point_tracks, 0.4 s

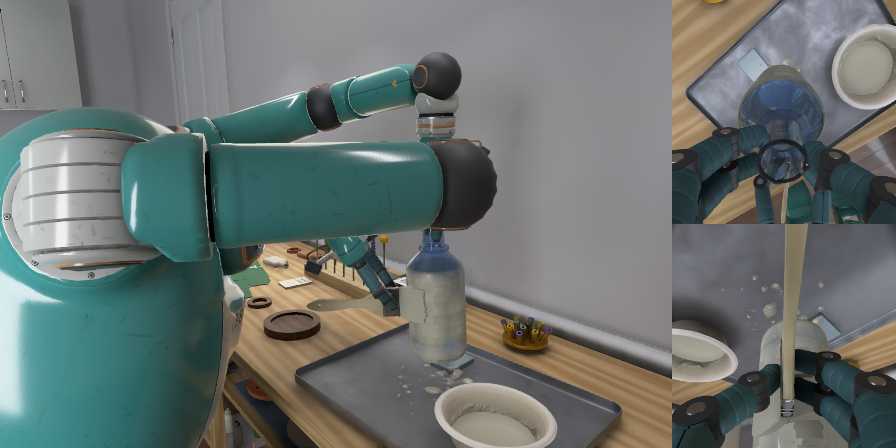R 87 124 775, 57 80 19, 1 -24 97, 1, tips 0 -8 145, 12 11 146, -12 10 146. L 159 7 760, 3 98 21, -5 21 -98, 26, tips 0 22 146, 12 -20 145, -12 -22 146. Base. Camera 447, -3 -98 -21
0: (346.6, 240.6, 0.752)
1: (388.6, 300.6, 0.764)
2: (387.3, 295.5, 0.785)
3: (0.000, -0.008, 0.145)
4: (0.012, 0.011, 0.146)
5: (-0.012, 0.010, 0.146)
10: (434.5, 152.4, 0.734)
11: (435.4, 230.4, 0.737)
12: (431.1, 224.2, 0.782)
13: (0.000, 0.022, 0.146)
14: (0.012, -0.020, 0.145)
15: (-0.012, -0.022, 0.146)
base: (0.000, 0.000, 0.000)

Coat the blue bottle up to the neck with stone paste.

0: (346.6, 240.5, 0.752)
1: (388.5, 300.4, 0.765)
2: (387.3, 295.6, 0.784)
3: (0.000, 0.021, 0.128)
4: (0.012, -0.015, 0.132)
5: (-0.012, -0.012, 0.134)
10: (434.3, 151.4, 0.734)
11: (434.4, 228.4, 0.744)
12: (431.6, 224.4, 0.774)
13: (0.000, -0.010, 0.130)
14: (0.012, 0.004, 0.136)
15: (-0.012, 0.003, 0.136)
